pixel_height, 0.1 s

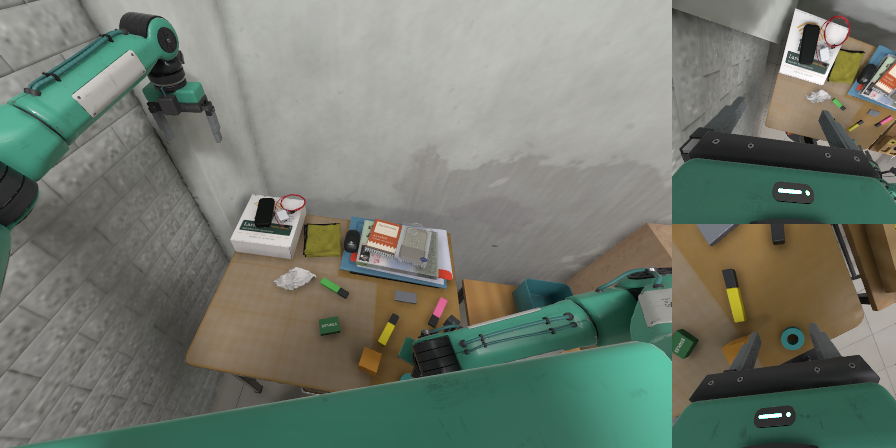R 208 751 173, 11 97 20, 87 0 -50, 72. L -349 385 597, -1 100 0, 100 1 -6, 110. Base. Head -8 50. Camera 858, 0 77 63, 100 0 0

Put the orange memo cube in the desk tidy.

R396356103489492506500 L193134474 B500500500
